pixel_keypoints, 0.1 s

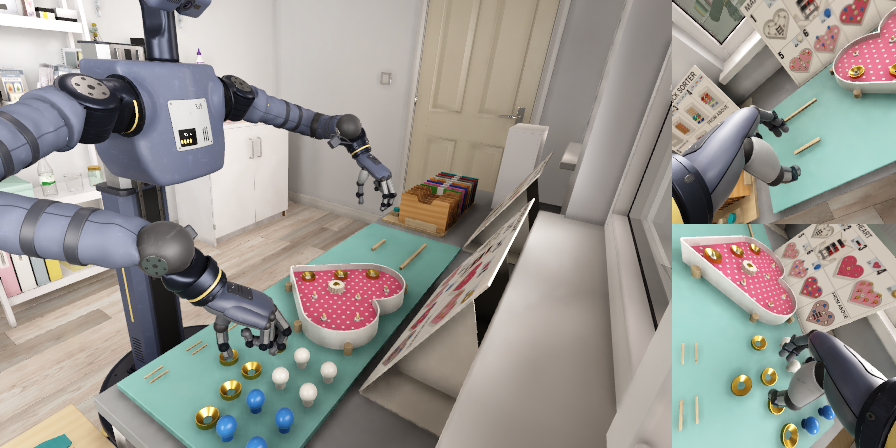R -137 199 599, -6 92 39, 95 -7 29, 54, tips 14 12 124, 24 81 125, 6 81 125, -10 40 67, -21 39 60. L 103 -60 1053, -6 92 39, -84 -26 48, 56, tips 15 -11 124, 24 -82 126, 6 -82 125, -10 -40 66, -22 -39 59. Base. Camera 489, 6 -92 -39

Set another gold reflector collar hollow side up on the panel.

R412604514395702516435692510t501506500i500495500m500495500r500500500l500500500 L539405500525463498546471502t500500500i501500500m500501500r500500500l501500500 B500500500
